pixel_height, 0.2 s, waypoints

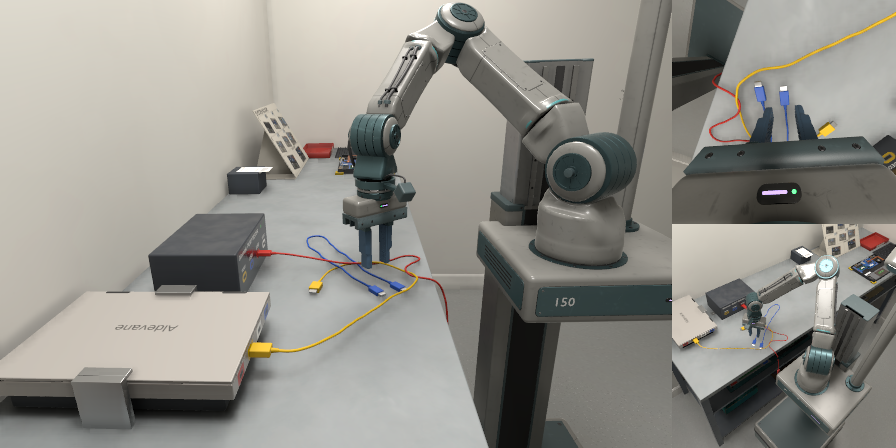R 64 328 750, 1 100 -1, -83 0 -55, 31. Base. Camera 398, -1 33 95, 100 3 0

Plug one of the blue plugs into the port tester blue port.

R375259066500500500500 B500500500
